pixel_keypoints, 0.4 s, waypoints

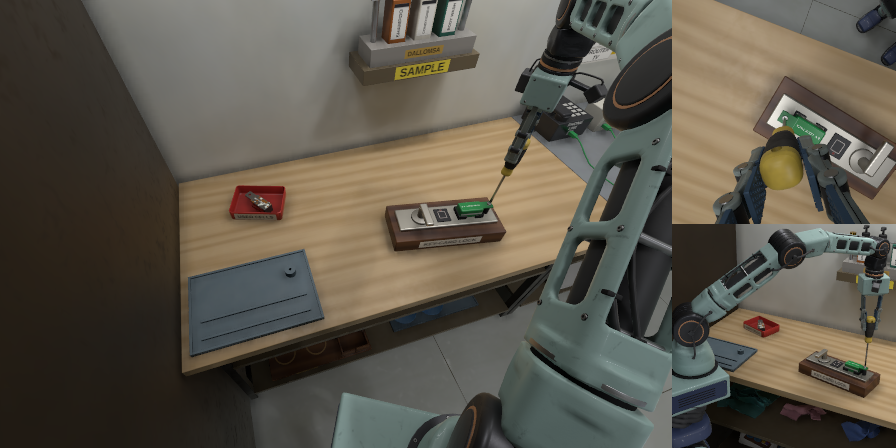R 405 -168 736, 3 63 77, -60 63 -49, 31. Base. Head 12 51. Camera 736, 0 -63 -78

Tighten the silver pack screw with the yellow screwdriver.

R704315492676384487681393505 B500500500 E499500
